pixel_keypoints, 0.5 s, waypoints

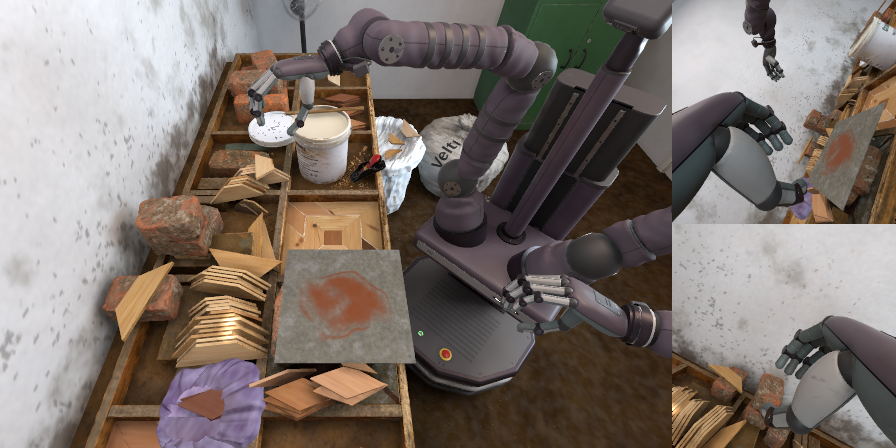R -119 -202 703, -42 79 45, -88 -23 -41, 46, tips 15 11 139, 21 73 140, 4 72 140, -12 73 136, -27 76 121. L 327 160 629, -74 38 56, 51 85 10, 47, tips 15 -11 139, 21 -72 140, 4 -73 140, -13 -73 136, -27 -76 121. Camera 892, 0 -63 -78

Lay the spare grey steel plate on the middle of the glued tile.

R462262500454358498426342502t500501500i500500500m500500500r500501500l500500500 L662675689607661704601632661i500501500m500500500l500500500
